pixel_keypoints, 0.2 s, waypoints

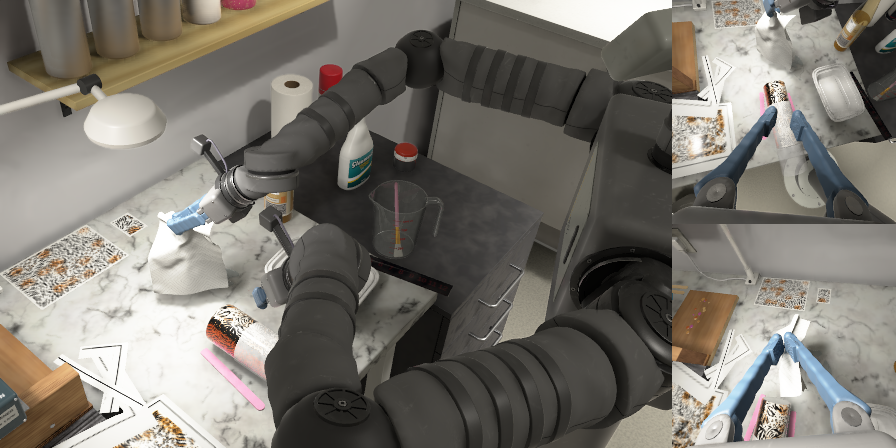R -280 -1 1186, -72 34 60, 32 -60 73, 1. L -99 108 1033, -37 24 90, 85 -30 43, 22. Camera 1047, 6 -76 -65

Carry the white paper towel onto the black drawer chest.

R386470497343509501347501497
